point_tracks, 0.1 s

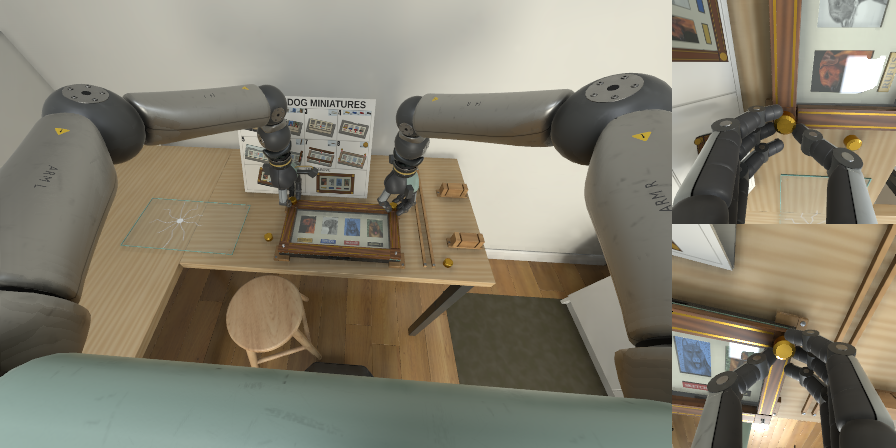R 178 -53 770, 2 58 82, 97 -21 12, 15, tips 0 -17 145, 23 10 145, 0 16 147, -23 6 145. L -144 -81 786, 0 55 83, -14 82 -55, 17, tips 0 18 145, 23 -11 146, 0 -16 147, -23 -6 145. Base. Head 4 54. Camera 654, 0 -58 -82
0: (401.1, 177.0, 0.672)
1: (388.1, 206.7, 0.768)
2: (398.9, 204.5, 0.772)
3: (0.000, -0.017, 0.145)
4: (0.023, 0.010, 0.145)
5: (0.000, 0.016, 0.147)
6: (-0.023, 0.006, 0.145)
10: (281.9, 168.9, 0.687)
11: (287.4, 201.8, 0.776)
12: (290.3, 192.5, 0.797)
13: (0.000, 0.018, 0.145)
14: (0.023, -0.011, 0.146)
15: (0.000, -0.016, 0.147)
16: (-0.023, -0.006, 0.145)
base: (0.000, 0.000, 0.000)
head: (0.070, 0.951)

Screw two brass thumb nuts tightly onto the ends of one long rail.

0: (399.8, 176.4, 0.672)
1: (388.9, 205.0, 0.770)
2: (395.7, 205.5, 0.769)
3: (0.000, -0.009, 0.141)
4: (0.023, 0.008, 0.145)
5: (0.000, 0.007, 0.144)
10: (281.9, 168.3, 0.689)
11: (287.3, 198.8, 0.783)
12: (291.3, 193.9, 0.794)
13: (0.000, 0.009, 0.141)
14: (0.023, -0.008, 0.145)
15: (0.000, -0.010, 0.145)
16: (-0.023, -0.003, 0.144)
head: (0.068, 0.950)
